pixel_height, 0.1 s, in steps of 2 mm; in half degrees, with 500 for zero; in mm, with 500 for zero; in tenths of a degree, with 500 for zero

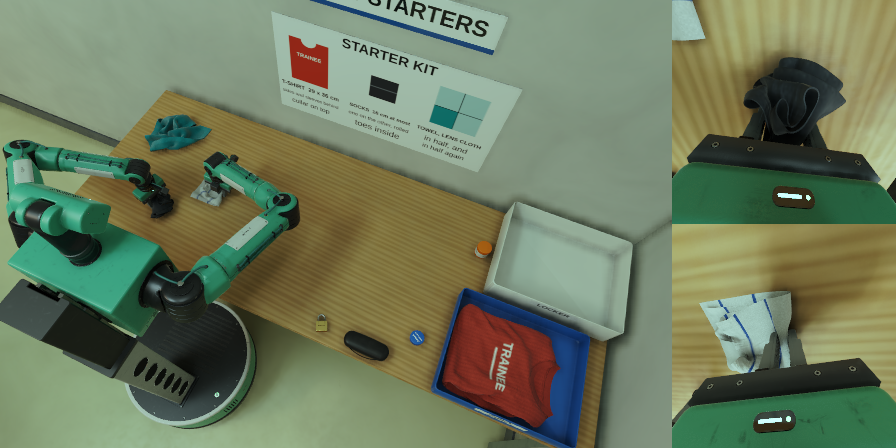R -423 1469 944, -11 99 5, 91 12 -39, 14. L -672 1469 895, 1 100 0, -60 0 -80, 47. Base. Camera 2303, 2 88 48, 100 -3 0

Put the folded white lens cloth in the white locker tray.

R221191417501500503493 L157201416500500500494 B500500500
